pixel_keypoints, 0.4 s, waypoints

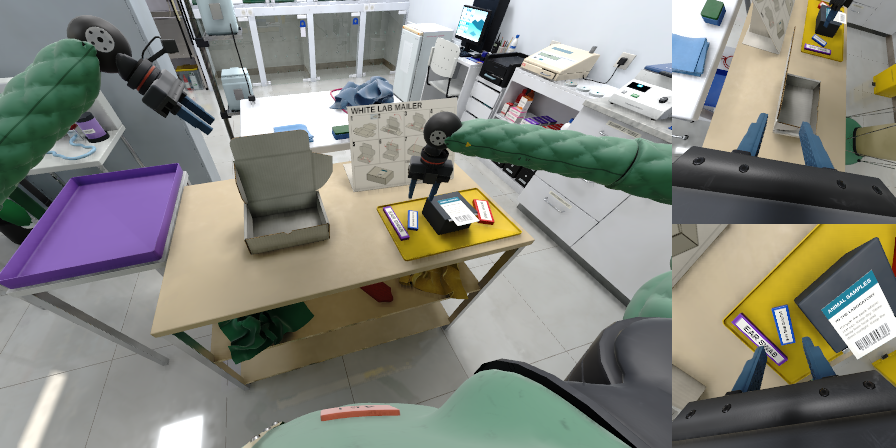R 263 -89 763, 0 68 74, 98 15 -14, 50. L -315 -246 604, 60 42 68, 24 71 -66, 45. Base. Head -14 47. Camera 1443, 0 -68 -74

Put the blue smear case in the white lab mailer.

R585449603564487592588493592 L318290500
